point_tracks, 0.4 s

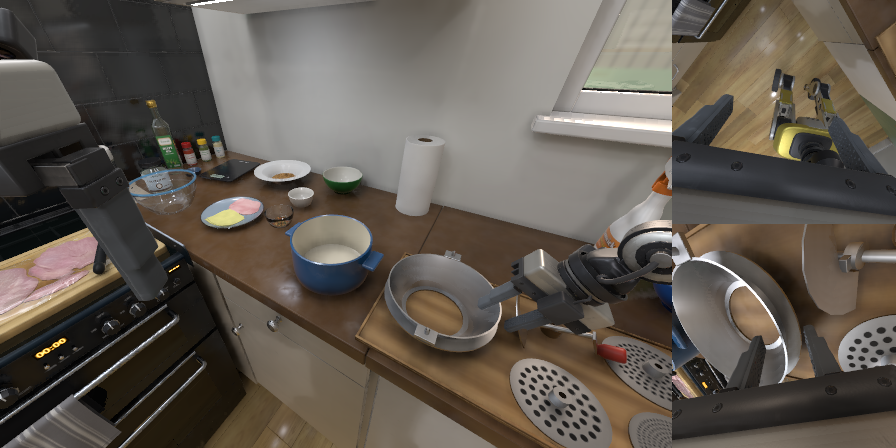R 277 152 418, -40 59 71, 75 65 -12, 45. L -187 37 162, 0 82 57, 100 -3 4, 110. Base. Camera 1355, 0 -82 -57
0: (574.8, 282.9, 0.334)
1: (482.5, 299.0, 0.422)
2: (514.1, 325.6, 0.414)
10: (-152.4, 63.0, 0.094)
11: (153.5, 276.3, 0.165)
12: (-51.9, 283.5, 0.160)
base: (0.000, 0.000, 0.000)

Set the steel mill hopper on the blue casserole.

0: (572.7, 284.4, 0.336)
1: (490.8, 308.0, 0.422)
2: (502.8, 318.2, 0.419)
10: (-153.5, 62.8, 0.094)
11: (153.2, 276.4, 0.165)
12: (-52.4, 283.7, 0.160)
